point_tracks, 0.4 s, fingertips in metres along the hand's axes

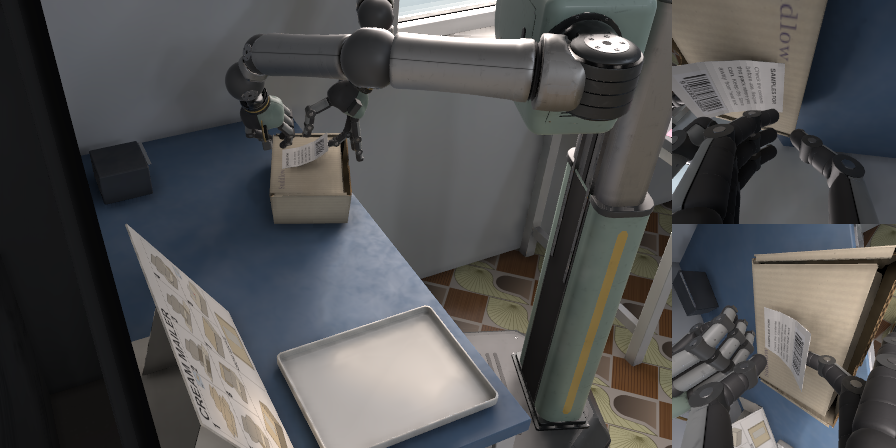R -38 -193 1663, -58 70 42, 79 36 49, 37, tips 0 -28 145, 23 101 130, 0 27 147, -23 103 129. L -136 -197 1675, 17 35 92, -98 18 12, 14, tips 0 16 145, 23 -14 146, 0 -15 147, -23 -14 147. Base. Camera 1820, 1 -78 -62
0: (350.1, 93.9, 1.613)
1: (307.5, 130.1, 1.649)
2: (328.3, 141.1, 1.678)
3 thumb: (0.000, -0.028, 0.145)
4 index: (0.023, 0.101, 0.130)
5 middle: (0.000, 0.027, 0.147)
6 ring: (-0.023, 0.103, 0.129)
10: (259.4, 108.4, 1.565)
11: (266.4, 136.1, 1.677)
12: (281.1, 133.2, 1.673)
13 thumb: (0.000, 0.016, 0.145)
14 index: (0.023, -0.014, 0.146)
15 middle: (0.000, -0.015, 0.147)
16 ring: (-0.023, -0.014, 0.147)
base: (0.000, 0.000, 0.000)

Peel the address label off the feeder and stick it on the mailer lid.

0: (352.9, 102.9, 1.629)
1: (309.7, 137.6, 1.663)
2: (329.8, 148.8, 1.692)
3 thumb: (0.000, -0.029, 0.145)
4 index: (0.023, 0.103, 0.129)
5 middle: (0.000, 0.026, 0.146)
10: (264.9, 114.3, 1.575)
11: (271.5, 141.5, 1.687)
12: (286.0, 138.6, 1.683)
13 thumb: (0.000, 0.017, 0.146)
15 middle: (0.000, -0.016, 0.147)
16 ring: (-0.023, -0.014, 0.146)
